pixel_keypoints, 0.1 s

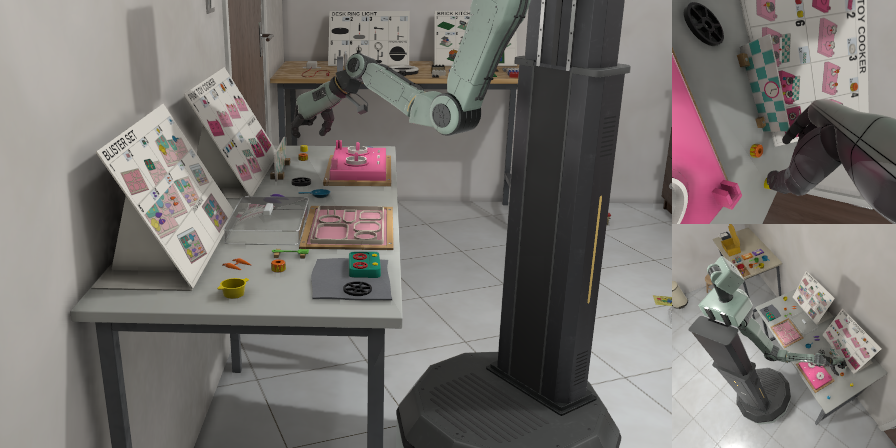R -75 -266 2205, -13 55 82, -97 10 -22, 34, tips 19 19 149, 20 93 150, 8 52 89, -13 48 79. Base. Camera 601, -1 -94 -35

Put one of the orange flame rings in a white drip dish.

R475329509477369509457372505t500500500m500501501r500500500 B500500500
